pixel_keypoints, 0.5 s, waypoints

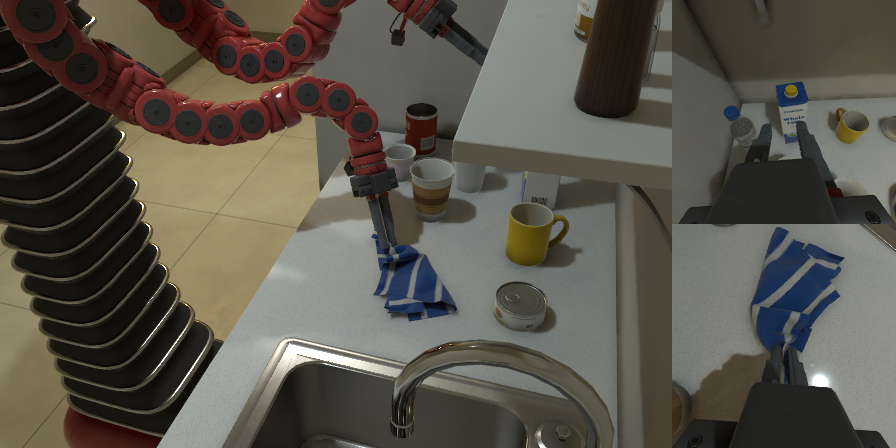R 100 34 1246, 23 96 12, -92 26 -30, 7. L 285 -326 1252, 80 58 15, -27 57 -77, 30. Camera 1703, -4 -81 -59

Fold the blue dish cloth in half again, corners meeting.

R531426479560509485538522476 L597191500
